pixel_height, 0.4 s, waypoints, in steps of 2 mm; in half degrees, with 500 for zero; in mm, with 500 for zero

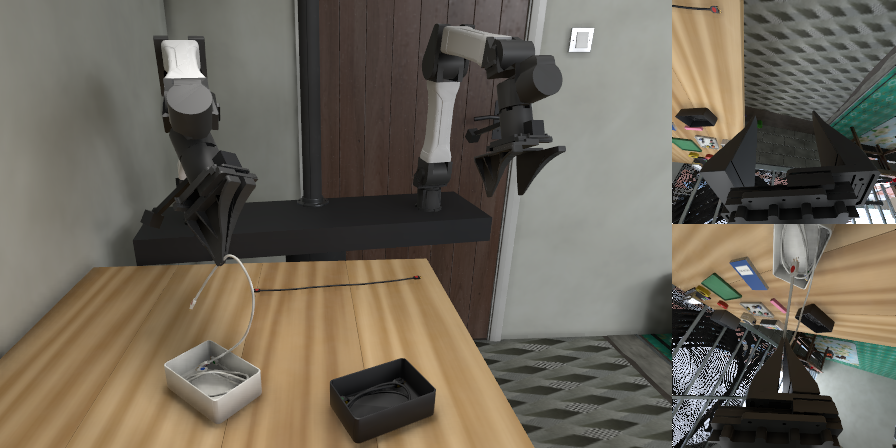R -162 261 583, 45 64 -62, 56 33 76, 1. L 324 247 860, 8 93 -36, 92 7 40, 75. Camera 1249, 0 34 94, 100 0 0

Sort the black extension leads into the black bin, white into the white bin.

R217322465499528458499 L504189501500500500500
